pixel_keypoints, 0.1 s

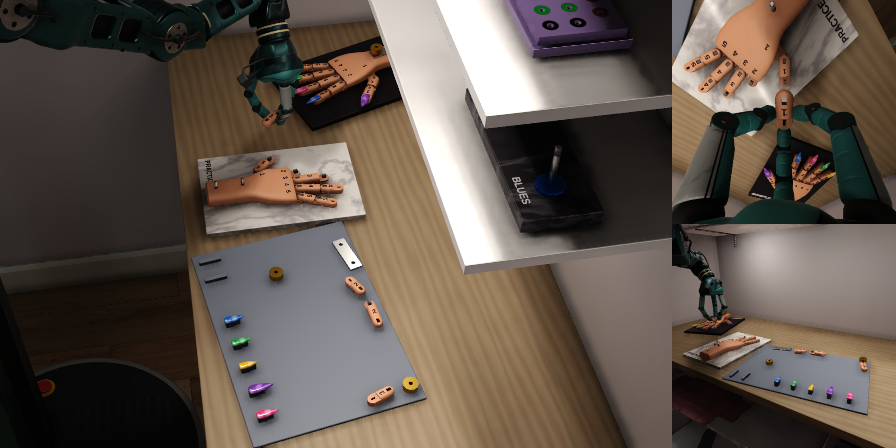R -114 -213 1965, -4 74 67, -41 -62 67, 22, tips 0 -19 152, 17 10 152, -16 9 152. Base. Camera 1389, 0 -70 -72

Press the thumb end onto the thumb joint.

R440268509443352511438341506t500506498i493497497m507497497 B500500500
